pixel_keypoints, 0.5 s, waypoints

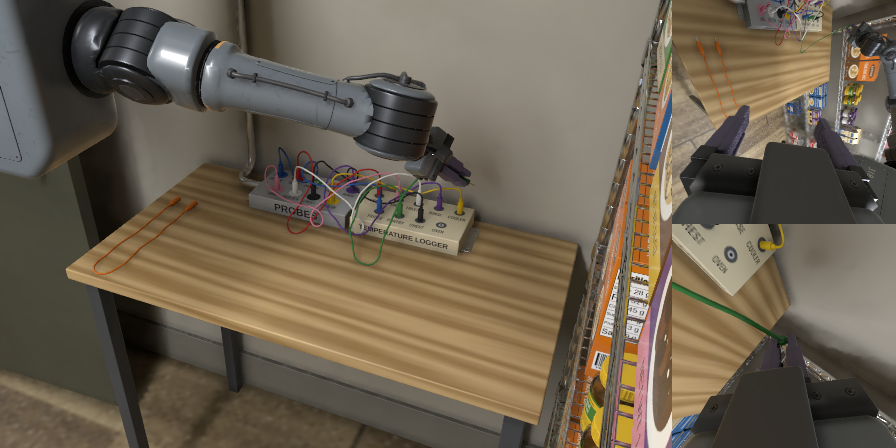R 250 -95 1308, 73 42 54, 42 -90 14, 12. L -490 -303 1341, 69 71 15, 47 -28 -84, 94. Base. Camera 844, 0 -84 -54

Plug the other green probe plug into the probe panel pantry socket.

R527342547548388571555378566 L220215500 B500500500
